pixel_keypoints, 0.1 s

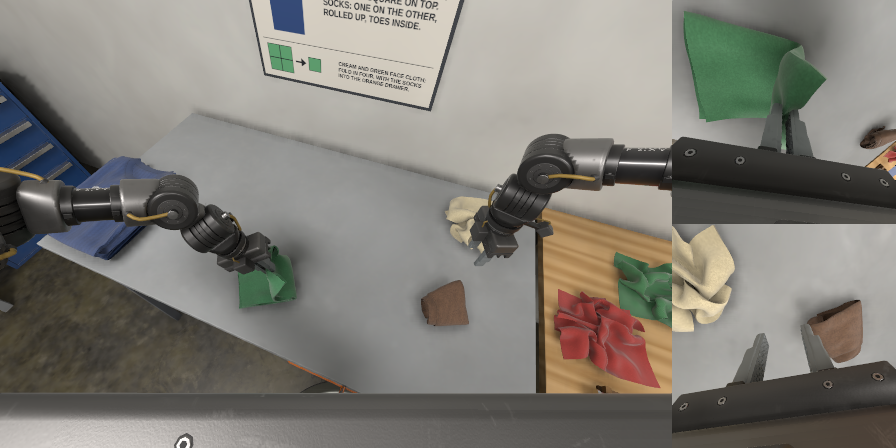R 350 72 702, 0 59 81, -1 81 -59, 41. L -171 110 714, 37 49 79, 91 -34 -21, 7. Base. Head 0 54. Camera 1560, 0 -58 -81

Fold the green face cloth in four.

R661500500 L399535505433562505427566503 B500500500 E500500
